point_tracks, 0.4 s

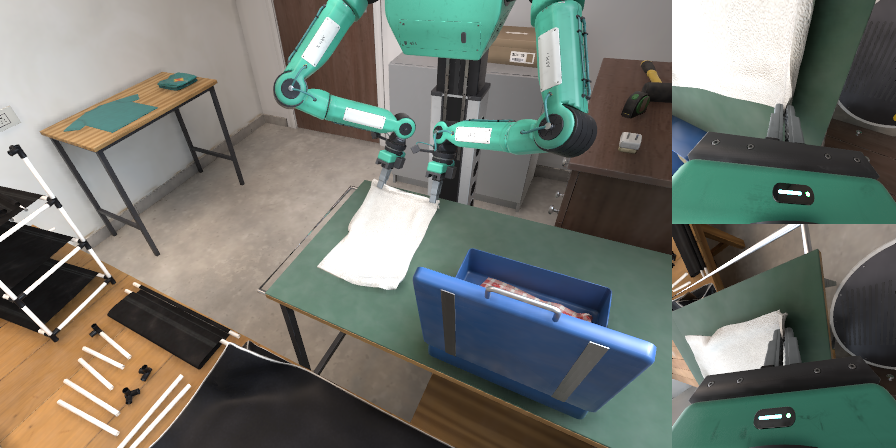R 156 -136 1392, -28 86 43, 56 -22 80, 4. L 313 -80 1297, -13 93 34, 57 -21 79, 4. Base. Camera 1610, -11 -75 -65
0: (392.4, 150.6, 1.340)
1: (378.8, 183.9, 1.382)
2: (382.2, 182.9, 1.402)
10: (441.1, 160.9, 1.256)
11: (434.4, 197.2, 1.307)
12: (431.5, 198.5, 1.287)
base: (0.000, 0.000, 0.000)

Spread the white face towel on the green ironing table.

0: (394.3, 152.6, 1.358)
1: (380.6, 185.4, 1.399)
2: (383.8, 184.5, 1.417)
10: (442.7, 163.1, 1.274)
11: (435.7, 199.2, 1.321)
12: (433.3, 200.1, 1.305)
base: (0.000, 0.000, 0.001)
